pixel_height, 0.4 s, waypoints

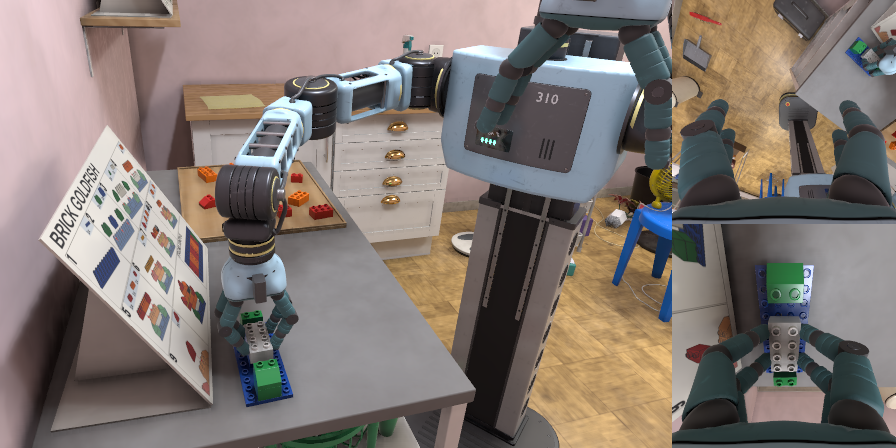R -93 462 557, 2 100 -1, 95 -1 32, 25, tips 19 -20 130, 19 21 131, -19 21 131, -19 -20 131. L 201 104 402, 0 100 0, -80 0 60, 112, tips 19 66 131, 19 -66 131, -19 -66 131, -19 66 131. Base. Camera 511, 2 45 89, 100 -4 0

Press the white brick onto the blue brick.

R256337045501500500485t500521492i500468484m500468484r500531484 L568130405500500500500 B500500500
